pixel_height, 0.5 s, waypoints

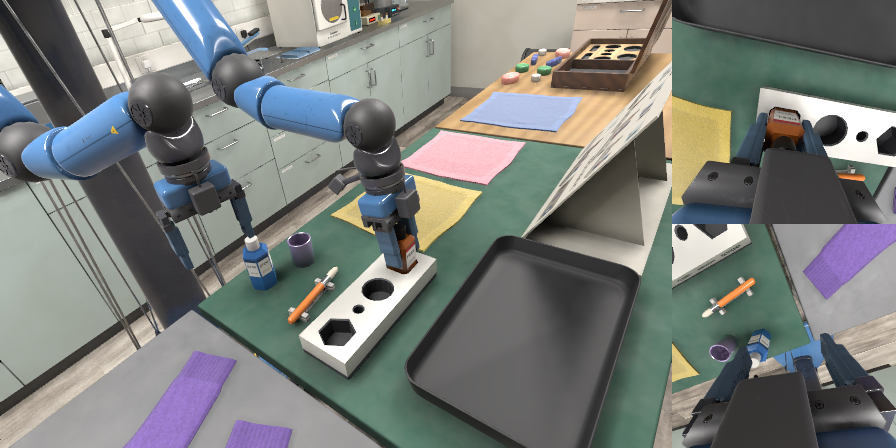R -243 348 505, 0 100 0, -80 0 -60, 94. L 47 434 539, 14 98 -11, -64 0 -77, 44. Base. Camera 507, -9 56 83, 99 15 0

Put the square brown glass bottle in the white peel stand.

R216242160 L401251072500500500519
